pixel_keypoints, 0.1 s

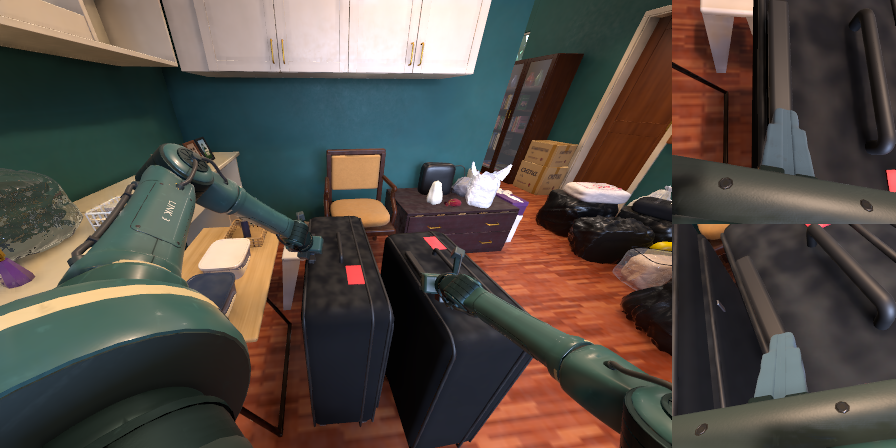R 290 166 681, 9 10 99, 99 6 -10, 0. L -88 98 801, 10 35 93, 99 6 -13, 0. Camera 1275, 0 -87 -49

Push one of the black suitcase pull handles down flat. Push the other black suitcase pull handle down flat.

R609591503590582502597582502 L467527506477541504472540504
